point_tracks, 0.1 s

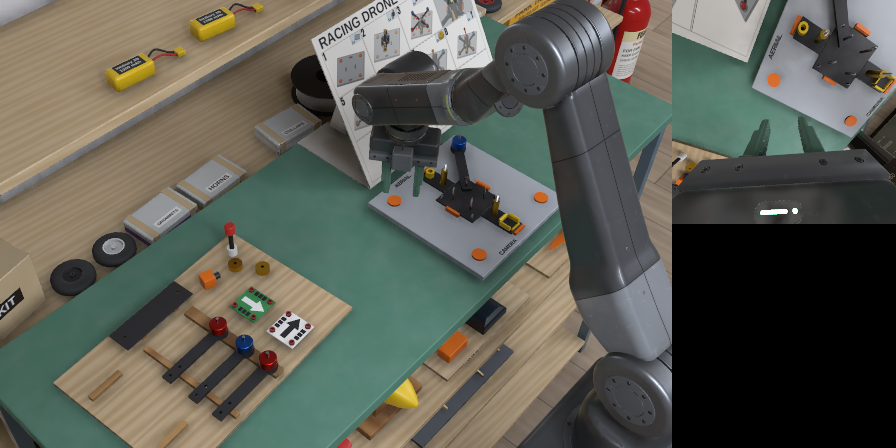R 112 -64 1487, 0 68 73, 98 13 -12, 40. Base. Camera 2004, 1 -69 -73
0: (404.9, 132.0, 1.399)
1: (383.3, 183.1, 1.491)
2: (418.2, 187.4, 1.484)
base: (0.000, 0.000, 0.000)

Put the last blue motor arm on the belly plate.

0: (383.0, 148.3, 1.371)
1: (362.6, 199.2, 1.463)
2: (397.7, 205.1, 1.454)
